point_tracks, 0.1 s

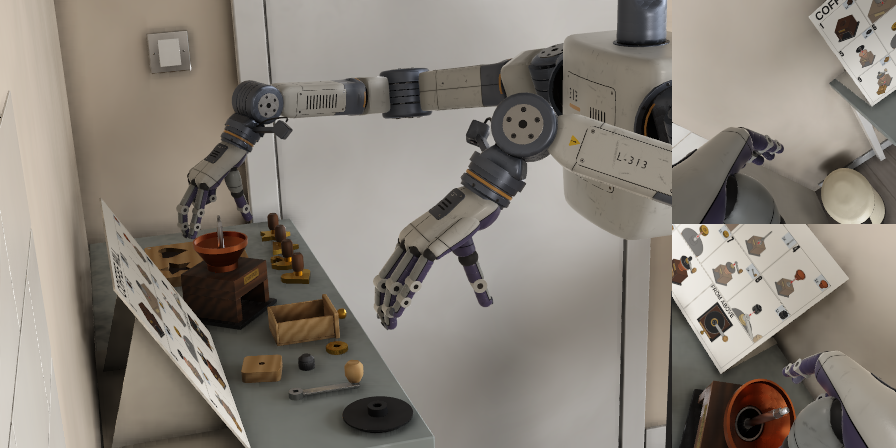R -205 -2 1895, 3 94 35, -79 23 -56, 96, tips 15 -13 122, 24 105 125, 6 106 126, -10 40 62, -21 39 57. L 112 90 1223, 6 95 31, 97 -13 20, 96, tips 15 12 123, 21 -106 124, 4 -106 125, -13 -107 122, -28 -104 102. Camera 747, -6 -95 -31
0: (212.8, 156.0, 1.853)
1: (245.5, 214.4, 1.927)
2: (188.6, 229.9, 1.862)
3: (0.015, -0.013, 0.122)
4: (0.024, 0.105, 0.125)
5: (0.006, 0.106, 0.126)
6: (-0.010, 0.040, 0.062)
7: (-0.021, 0.039, 0.057)
10: (430.8, 201.5, 1.185)
11: (483.0, 296.0, 1.234)
12: (384.6, 310.7, 1.211)
13: (0.015, 0.012, 0.123)
14: (0.021, -0.106, 0.124)
15: (0.004, -0.106, 0.125)
16: (-0.013, -0.107, 0.122)
17: (-0.028, -0.104, 0.102)

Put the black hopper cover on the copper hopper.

0: (212.7, 156.2, 1.853)
1: (245.4, 214.6, 1.927)
2: (188.6, 230.2, 1.862)
3: (0.015, -0.013, 0.123)
4: (0.024, 0.106, 0.125)
6: (-0.010, 0.040, 0.064)
7: (-0.021, 0.039, 0.059)
10: (430.7, 201.5, 1.185)
11: (482.8, 296.0, 1.235)
12: (384.5, 310.7, 1.211)
